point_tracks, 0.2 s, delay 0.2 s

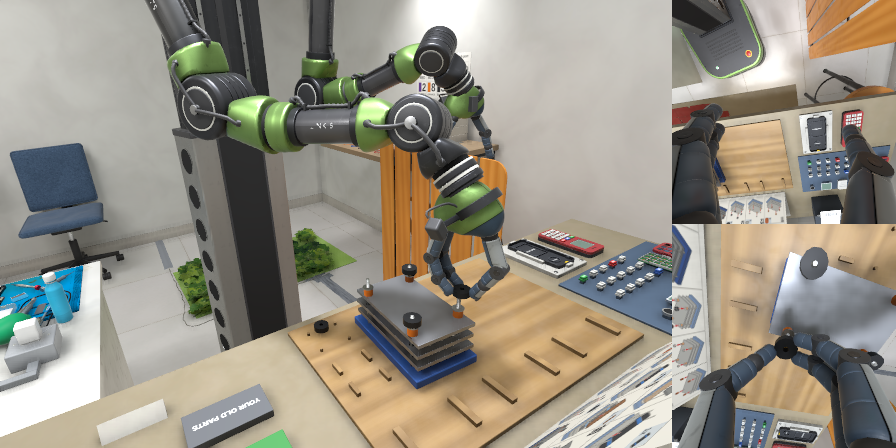R 183 88 560, 8 92 37, -74 -19 64, 16, tips 0 -17 145, 12 19 146, -12 15 146. L 286 -155 896, 7 92 37, 96 -16 22, 126, tips 0 75 145, 12 -74 147, -12 -74 147. Base. Camera 429, -7 -93 -37
0: (467.1, 205.9, 0.515)
1: (475.8, 288.8, 0.548)
2: (451.6, 281.3, 0.571)
3: (0.000, -0.017, 0.145)
4: (0.012, 0.019, 0.146)
5: (-0.012, 0.015, 0.146)
10: (463.1, 100.4, 0.851)
11: (488.4, 151.3, 0.912)
12: (431.2, 159.1, 0.880)
13: (0.000, 0.075, 0.145)
14: (0.012, -0.074, 0.147)
15: (-0.012, -0.074, 0.147)
base: (0.000, 0.000, 0.000)

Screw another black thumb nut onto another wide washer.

0: (471.3, 194.8, 0.518)
1: (474.6, 276.3, 0.556)
2: (460.4, 272.2, 0.570)
3: (0.000, -0.012, 0.143)
4: (0.012, 0.014, 0.145)
5: (-0.012, 0.011, 0.145)
10: (463.0, 100.3, 0.851)
11: (488.3, 151.2, 0.912)
12: (431.1, 159.1, 0.880)
